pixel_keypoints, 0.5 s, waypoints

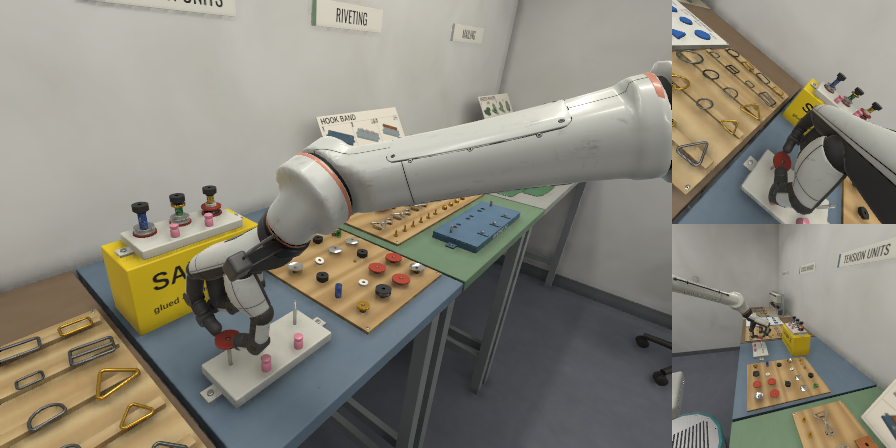R -156 167 539, -8 92 38, -84 -26 47, 16, tips 24 39 155, 25 89 157, 9 64 89, -14 60 80, -31 59 72. Camera 441, 5 -91 -42

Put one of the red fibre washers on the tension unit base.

R390587522398696527388687514t501505498i501495498m500500500r500500500l501500500
